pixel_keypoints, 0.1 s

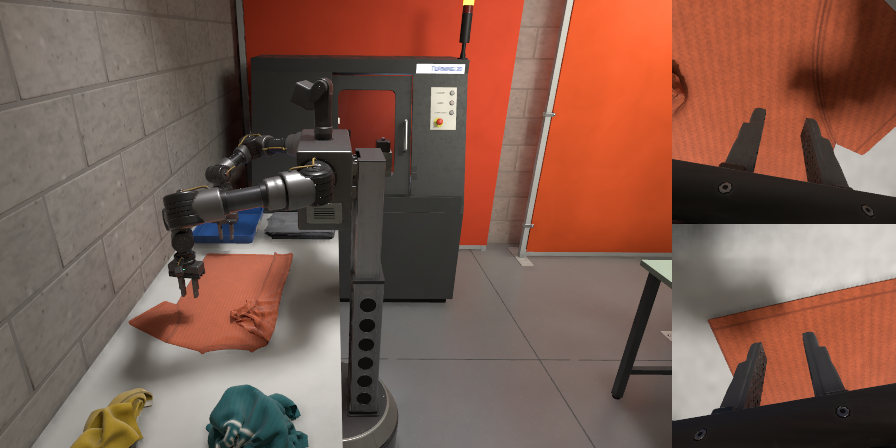R -487 56 2008, -1 92 39, 100 1 -1, 35. L -508 241 1569, -1 92 39, -99 -7 15, 35. Base. Camera 934, 1 -92 -39

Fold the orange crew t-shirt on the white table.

R388486504384523504397523504 L351564505348607505362610505 B500500500
